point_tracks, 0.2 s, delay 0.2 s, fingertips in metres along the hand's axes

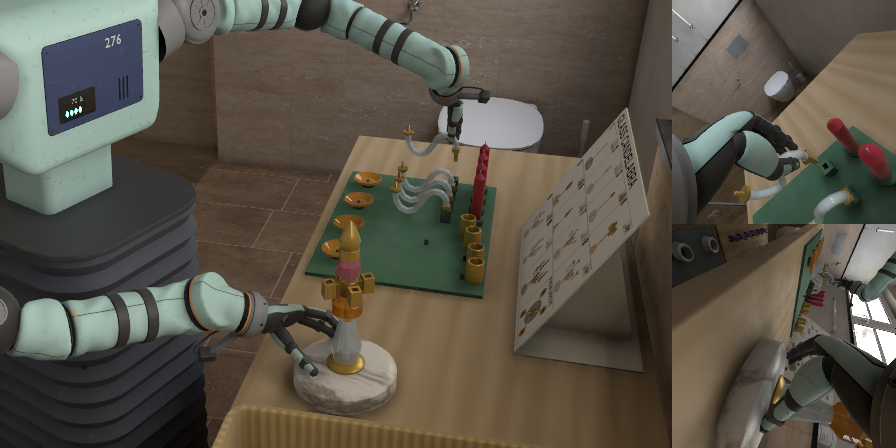R -18 190 1286, 73 69 1, 45 -48 75, 79, tips 3 -6 103, 13 87 104, 3 85 105. L 237 -178 1786, 1 88 48, -22 47 -86, 6, tips 12 -28 104, 21 -46 106, 5 -46 105. Base. Camera 818, 2 -88 -48
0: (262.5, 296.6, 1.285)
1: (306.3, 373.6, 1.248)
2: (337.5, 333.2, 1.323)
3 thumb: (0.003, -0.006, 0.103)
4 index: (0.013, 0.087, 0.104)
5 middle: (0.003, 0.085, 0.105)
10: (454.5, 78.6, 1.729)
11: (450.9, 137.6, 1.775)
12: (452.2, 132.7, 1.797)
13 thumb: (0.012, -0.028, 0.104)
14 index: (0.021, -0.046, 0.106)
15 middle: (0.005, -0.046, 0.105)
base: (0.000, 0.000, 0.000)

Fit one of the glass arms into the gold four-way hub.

0: (263.3, 300.3, 1.287)
1: (306.6, 377.5, 1.251)
2: (337.6, 337.6, 1.325)
3 thumb: (0.013, -0.006, 0.105)
4 index: (0.018, 0.085, 0.105)
5 middle: (0.003, 0.084, 0.105)
10: (461.1, 35.6, 1.680)
11: (456.5, 97.0, 1.728)
12: (457.8, 93.6, 1.745)
13 thumb: (0.014, -0.040, 0.100)
14 index: (0.019, -0.040, 0.103)
15 middle: (0.005, -0.041, 0.103)
